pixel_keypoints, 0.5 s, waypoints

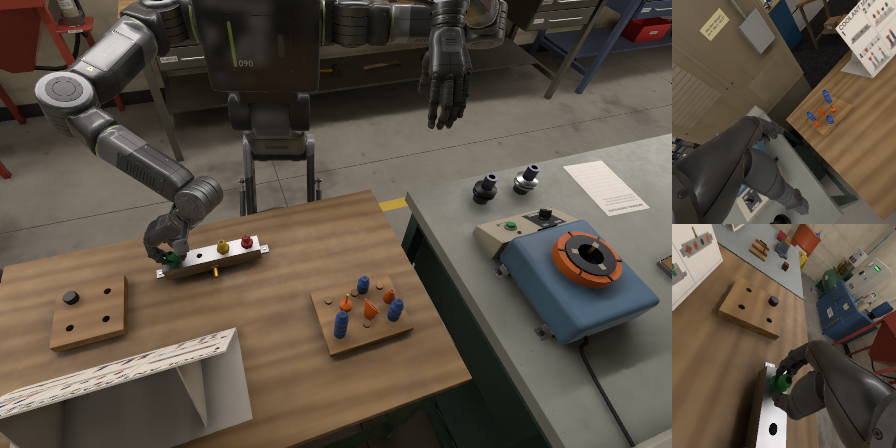R -384 79 862, -5 62 78, -100 -2 -5, 20, tips 14 29 123, 23 64 125, 6 63 124, -10 41 57, -22 41 52. L 186 -240 739, -6 62 78, -7 -78 62, 96, tips 15 12 123, 21 -106 124, 4 -106 125, -13 -107 122, -28 -104 102. Base. Camera 1640, 6 -62 -78

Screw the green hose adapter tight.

R319504497338557488336544506t504522492i498486496m500491496r500502498l500500500 L608232500585297500597347499 B500500500
